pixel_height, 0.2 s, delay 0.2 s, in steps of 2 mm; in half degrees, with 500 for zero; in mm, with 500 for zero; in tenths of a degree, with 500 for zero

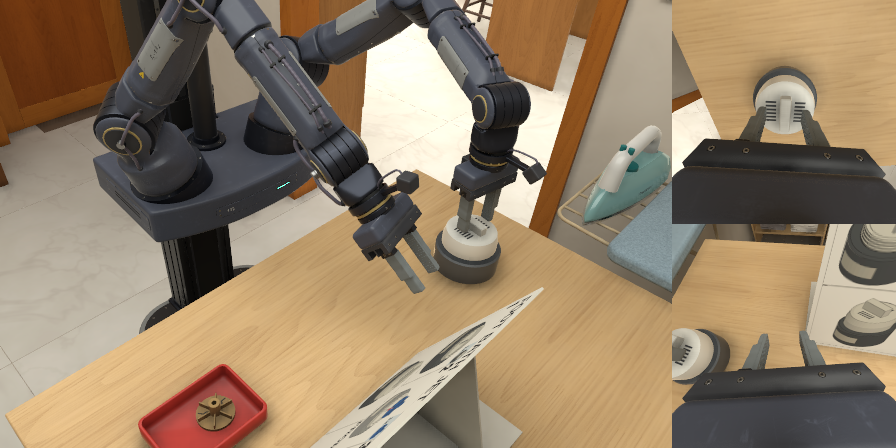R 153 622 647, 60 71 -37, -52 0 -85, 44. L 269 641 814, 1 100 0, -83 0 -56, 50. Base. Camera 1591, 2 63 78, 100 -3 0

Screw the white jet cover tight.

R422274485 L480195500487500489500 B500500500
